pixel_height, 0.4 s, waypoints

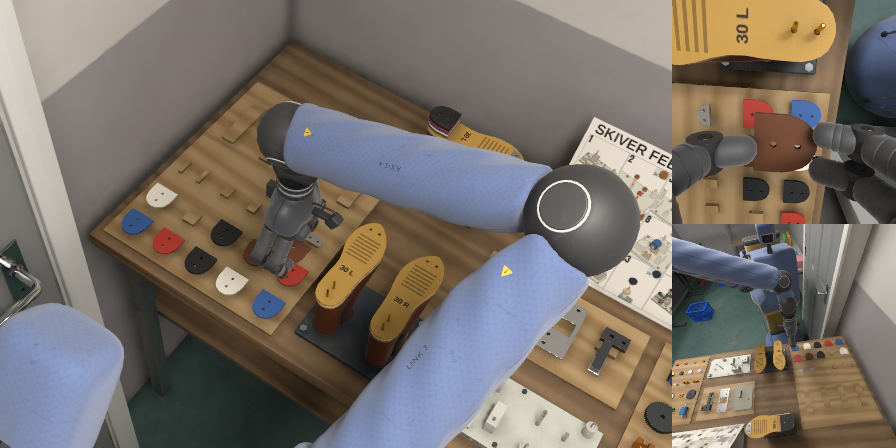R 18 1209 823, 0 100 1, -54 1 -84, 41, tips 0 -33 159, 15 31 160, -15 31 160. Base. Camera 1384, 6 81 59, 100 -8 0

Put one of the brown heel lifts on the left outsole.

R314269175500500500485t500510496i500493497m500493497
